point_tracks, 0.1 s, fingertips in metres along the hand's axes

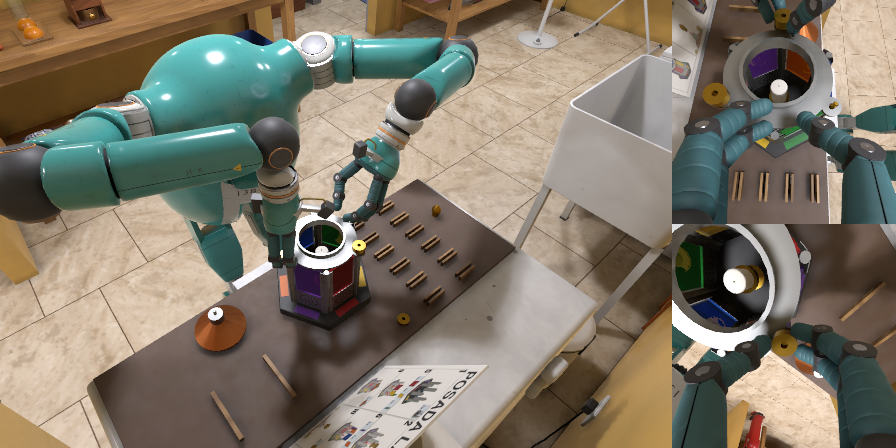R -85 49 759, 0 67 74, -9 74 -67, 19, tips 0 -20 146, 12 14 147, -12 17 147. L 19 -27 816, -52 82 26, -64 -57 51, 22, tips 0 21 145, 12 -18 146, -12 -18 146. Base. Camera 777, 0 -67 -74
0: (280.5, 202.5, 0.670)
1: (288.8, 242.3, 0.772)
2: (285.2, 259.4, 0.746)
3 thumb: (0.000, -0.020, 0.146)
4 index: (0.012, 0.014, 0.147)
5 middle: (-0.012, 0.017, 0.147)
10: (379.0, 154.8, 0.785)
11: (337.7, 202.9, 0.827)
12: (352.0, 215.1, 0.806)
13 thumb: (0.000, 0.021, 0.145)
14 index: (0.012, -0.018, 0.146)
15 middle: (-0.012, -0.018, 0.146)
base: (0.000, 0.000, 0.000)

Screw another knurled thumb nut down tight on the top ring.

0: (279.9, 200.7, 0.668)
1: (288.7, 239.2, 0.772)
2: (284.3, 259.9, 0.741)
3 thumb: (0.000, -0.024, 0.145)
4 index: (0.012, 0.022, 0.146)
5 middle: (-0.012, 0.021, 0.146)
10: (391.6, 137.7, 0.772)
11: (346.7, 185.7, 0.818)
12: (366.5, 201.5, 0.790)
13 thumb: (0.000, 0.025, 0.145)
14 index: (0.012, -0.025, 0.147)
15 middle: (-0.012, -0.026, 0.147)
